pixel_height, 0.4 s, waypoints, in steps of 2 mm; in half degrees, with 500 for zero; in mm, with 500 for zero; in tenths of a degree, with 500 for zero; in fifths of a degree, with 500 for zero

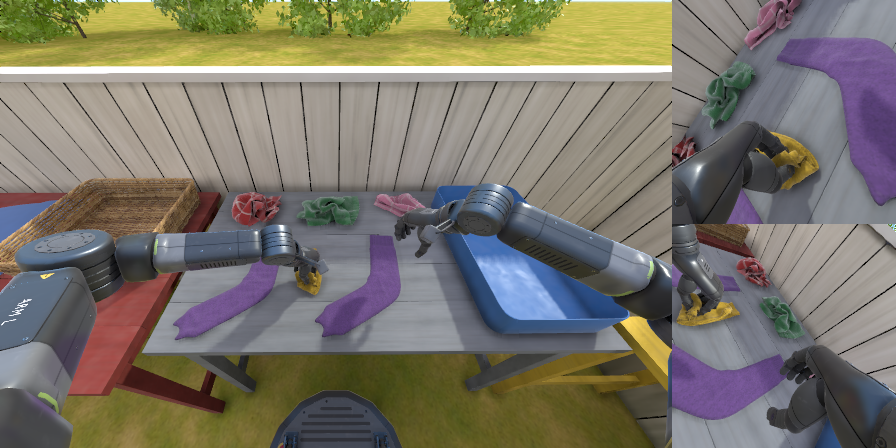R 192 455 375, 0 100 0, -50 0 87, 50, tips 15 14 125, 21 80 125, 4 79 125, -13 80 122, -27 82 109. L -84 580 347, -10 98 -19, -45 -22 -87, 0, tips 17 -41 123, 21 -58 127, 4 -53 125, -13 -47 122, -27 -49 109. Base. Head 0 43. Camera 1387, 0 71 70, 100 0 0

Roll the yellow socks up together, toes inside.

R408243466500500500501t500500500m500500500l500500500 L307278403510498494500t503469483i498524490m501509495r500500500l500500500 B500500500
